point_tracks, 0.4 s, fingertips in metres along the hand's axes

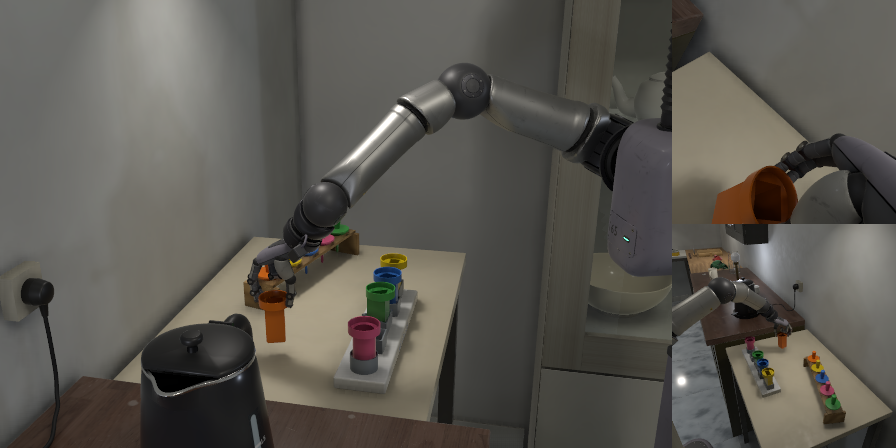R -105 124 1253, 2 94 34, -87 -15 46, 46, tips 13 10 105, 20 68 105, 6 68 105, -8 34 50. Base. Camera 658, -2 -94 -34
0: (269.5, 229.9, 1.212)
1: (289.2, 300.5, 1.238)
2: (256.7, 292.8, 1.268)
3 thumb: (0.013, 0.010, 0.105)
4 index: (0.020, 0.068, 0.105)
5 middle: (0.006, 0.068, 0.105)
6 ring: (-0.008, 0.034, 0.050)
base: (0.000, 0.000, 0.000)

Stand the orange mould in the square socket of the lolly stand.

0: (336.5, 215.0, 1.193)
1: (349.6, 287.1, 1.219)
2: (326.1, 279.1, 1.250)
3 thumb: (0.014, 0.025, 0.103)
4 index: (0.019, 0.059, 0.105)
5 middle: (0.006, 0.060, 0.103)
6 ring: (-0.008, 0.035, 0.048)
